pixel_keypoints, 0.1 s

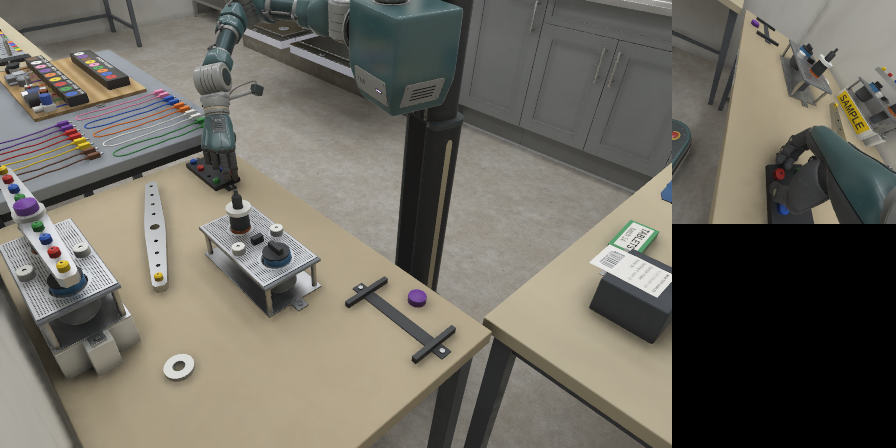R -257 -128 1220, 1 79 61, 18 60 -78, 24, tips 15 27 124, 23 66 125, 7 66 125, -10 40 66, -21 39 59. Base. Camera 1458, -1 -80 -60

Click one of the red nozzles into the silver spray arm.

R388359504396418501396430506t499502500i500498500m500500501r500500500l500500500 B500500500
